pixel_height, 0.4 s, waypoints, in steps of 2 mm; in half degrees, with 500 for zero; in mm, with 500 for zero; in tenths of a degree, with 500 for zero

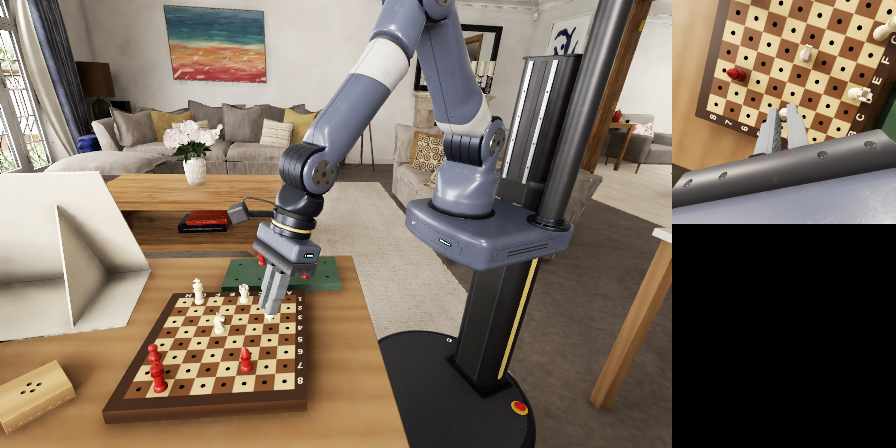R -95 327 442, -26 94 -22, -65 0 76, 10. Base. Camera 1182, 1 39 92, 100 -4 0

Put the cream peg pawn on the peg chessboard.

R268307423500500500490 B500500500
